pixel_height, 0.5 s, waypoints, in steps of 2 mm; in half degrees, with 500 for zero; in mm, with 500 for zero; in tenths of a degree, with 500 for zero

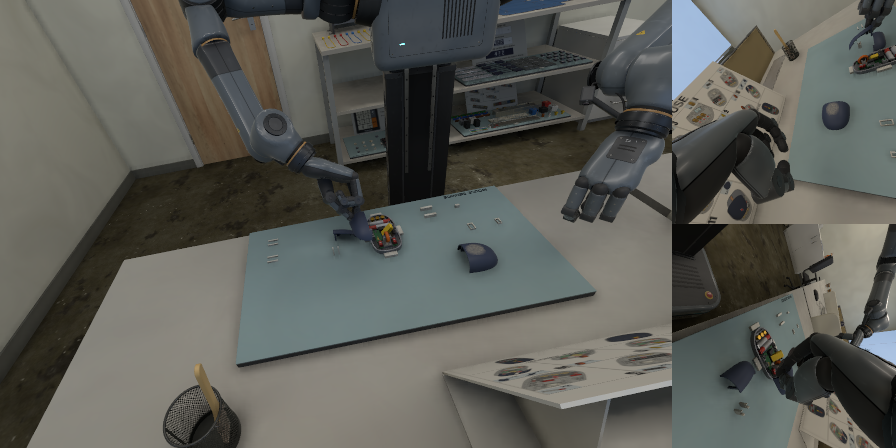R -36 418 530, 13 85 -51, 96 2 27, 0, tips 18 54 117, 25 65 126, 6 44 75, -13 40 67. L 355 384 422, 0 100 0, 73 0 68, 3, tips 17 -33 108, 25 -60 109, 6 -44 75, -13 -40 66. Base. Camera 1259, -9 63 77, 99 14 0

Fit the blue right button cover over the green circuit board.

R312220423500500500500t503502499i500495498m500500499r500500499 L581215438500500500501t500500500i499500500m500500500r500500500 B500500500
